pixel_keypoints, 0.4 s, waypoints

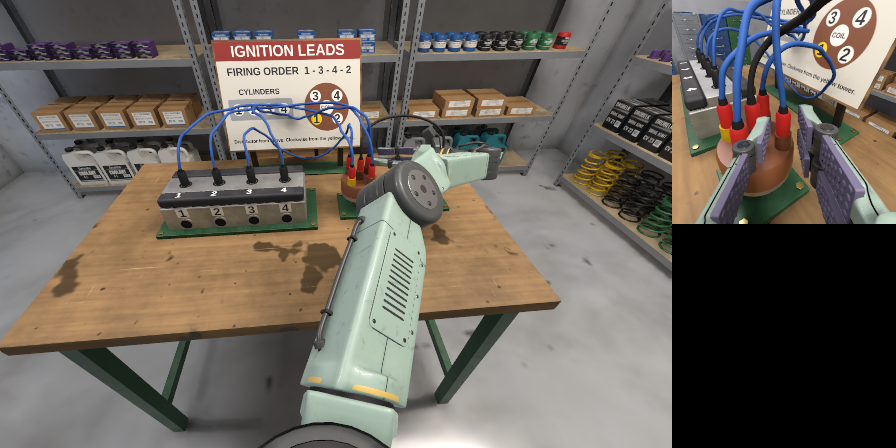R 126 -176 775, -85 -15 50, 48 -59 65, 27. Base. Head -6 42. Camera 538, 0 -75 -66

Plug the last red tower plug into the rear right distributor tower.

R625406439572412435579395453 B500500500
